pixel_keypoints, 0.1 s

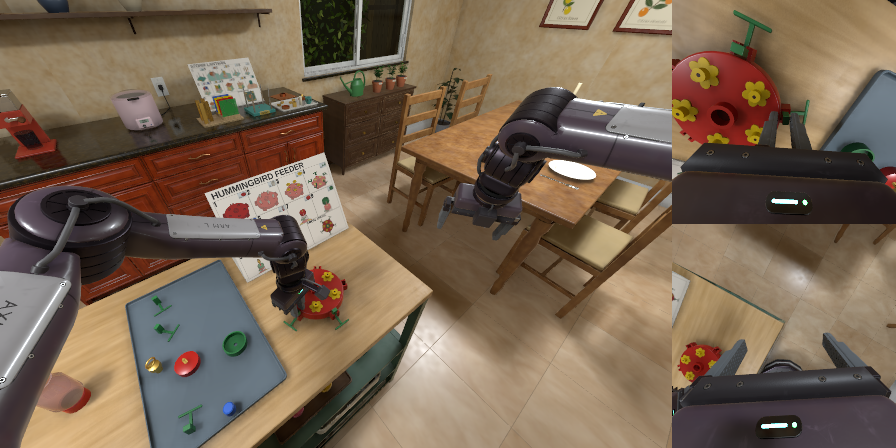R 305 10 585, 9 53 84, 95 22 -24, 110. L -105 233 692, 0 75 67, -56 55 -62, 17. Base. Camera 679, 0 -75 -66

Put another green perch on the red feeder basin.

R652457500601496500661514500 L456585491455633488466615496
